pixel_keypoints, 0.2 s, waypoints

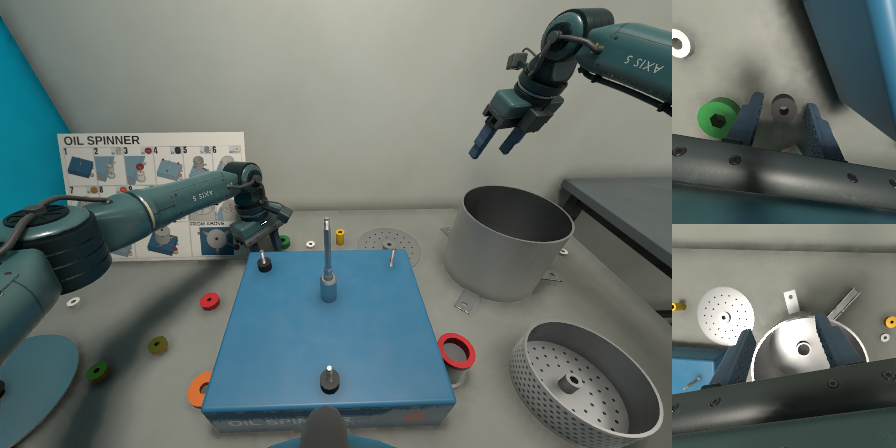R 318 -153 558, -9 54 84, 96 -18 22, 65. L -160 81 658, 14 84 53, -62 49 -62, 44. Base. Head -2 38. Camera 485, 0 -79 -62

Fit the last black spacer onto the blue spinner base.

R693306500 L419485500427555512439541488 B500500500 E500500
